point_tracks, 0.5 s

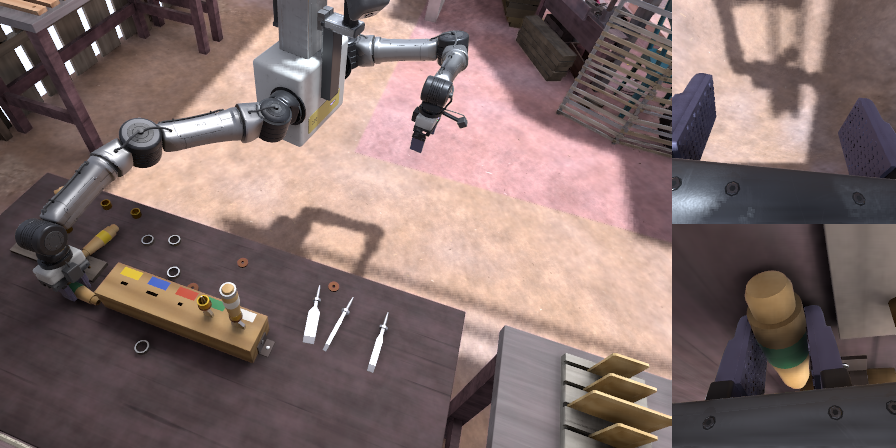R -642 160 1047, 3 76 65, 44 -60 67, 31. L 275 -272 1344, -6 61 79, -49 67 -56, 94. Base. Camera 983, 6 -61 -79
0: (52.3, 253.2, 0.969)
1: (66.0, 295.1, 1.030)
2: (83.7, 280.6, 1.065)
10: (431.0, 105.7, 1.249)
11: (414.9, 147.3, 1.312)
12: (428.6, 127.4, 1.375)
base: (0.000, 0.000, 0.000)

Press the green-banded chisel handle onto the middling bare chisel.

0: (45.4, 232.9, 0.925)
1: (63.6, 273.7, 0.995)
2: (70.7, 268.0, 1.009)
